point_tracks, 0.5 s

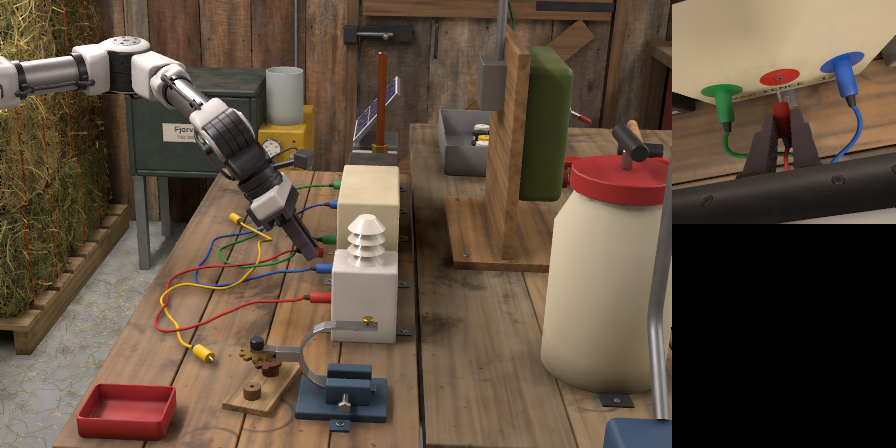R -41 40 1463, 56 79 25, -7 35 -94, 14. Camera 605, 1 -94 -35
0: (265.8, 187.8, 1.432)
1: (310.1, 244.2, 1.479)
2: (308.1, 252.3, 1.447)

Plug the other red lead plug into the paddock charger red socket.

0: (270.3, 190.6, 1.428)
1: (317.0, 247.0, 1.467)
2: (315.9, 251.8, 1.448)
